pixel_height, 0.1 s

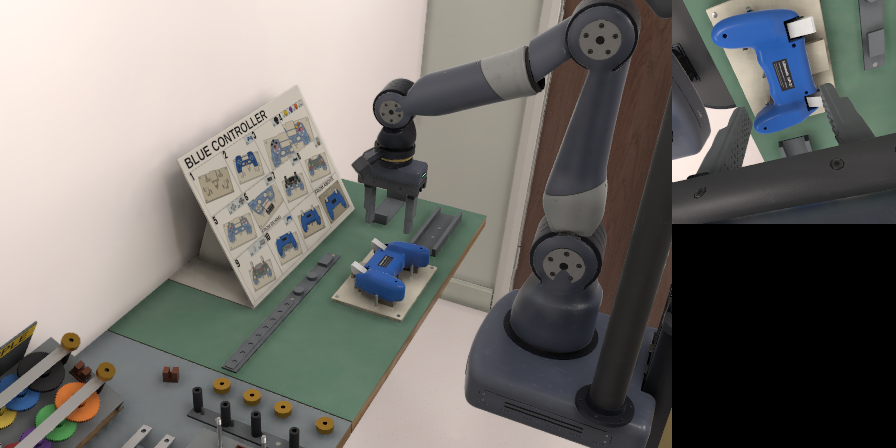R 121 718 1224, 0 100 0, -90 0 44, 63. Base. Camera 858, 2 51 86, 100 -4 0

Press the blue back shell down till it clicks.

R393204173500500499527 B500500500
